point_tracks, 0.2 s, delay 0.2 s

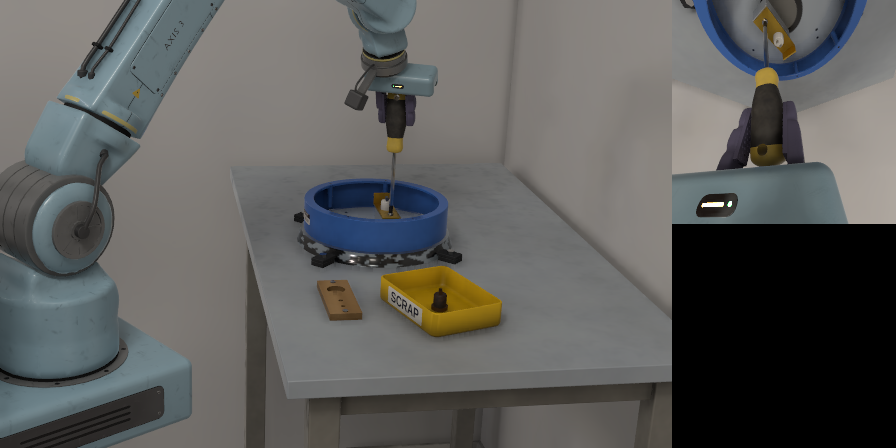R 78 -169 1730, 7 76 65, -96 -13 25, 32. Camera 609, 3 -95 -32
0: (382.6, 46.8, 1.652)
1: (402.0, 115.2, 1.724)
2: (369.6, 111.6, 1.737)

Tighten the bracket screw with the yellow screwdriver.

0: (378.1, 49.4, 1.660)
1: (392.4, 117.9, 1.730)
2: (380.5, 115.9, 1.738)
